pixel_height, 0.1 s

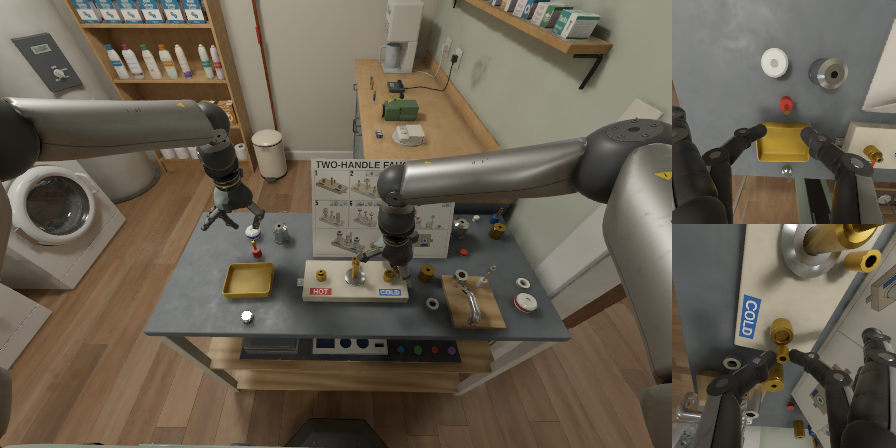R 163 609 395, 17 98 10, -37 -3 93, 11, tips 0 -17 145, 23 89 139, 0 12 146, -23 93 137. L -255 546 495, 0 100 1, 100 0 -2, 38, tips 0 29 145, 23 -103 129, 0 -28 147, -23 -103 129. Base. Head 1 47. Camera 687, 0 74 67, 100 0 0

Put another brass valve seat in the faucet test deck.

R394266078500500500489t500503499i500500500m500495498r500502498 L244224141500500500499t500500501i500500501m500500500r500500501 B500500500
